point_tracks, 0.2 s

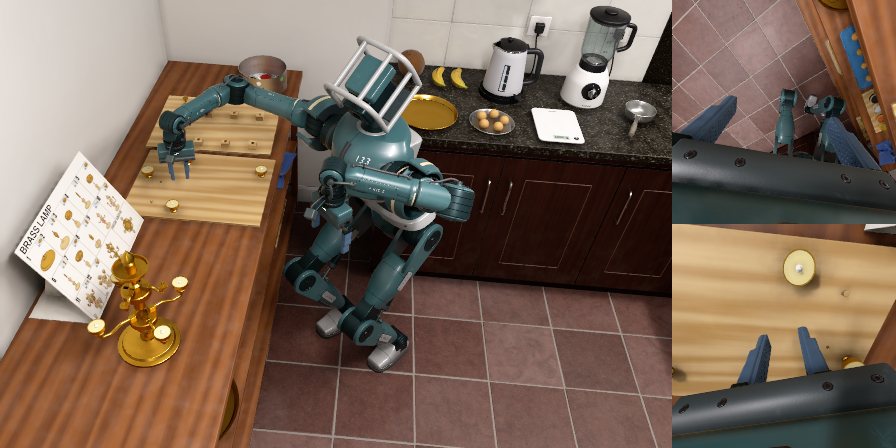R -509 -159 2049, -5 71 70, -97 13 -20, 35. L -16 29 1640, -4 73 68, -64 -55 54, 110. Base. Camera 1407, 4 -73 -68
0: (174.4, 144.7, 1.965)
1: (187.6, 173.2, 2.054)
2: (170.4, 175.0, 2.043)
10: (330.7, 199.5, 1.558)
11: (313.6, 220.6, 1.676)
12: (345.0, 248.4, 1.605)
base: (0.000, 0.000, 0.000)

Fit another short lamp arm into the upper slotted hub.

0: (178.6, 140.7, 1.996)
1: (191.4, 170.6, 2.080)
2: (175.7, 167.9, 2.086)
10: (330.7, 199.5, 1.558)
11: (313.6, 220.6, 1.676)
12: (345.0, 248.3, 1.605)
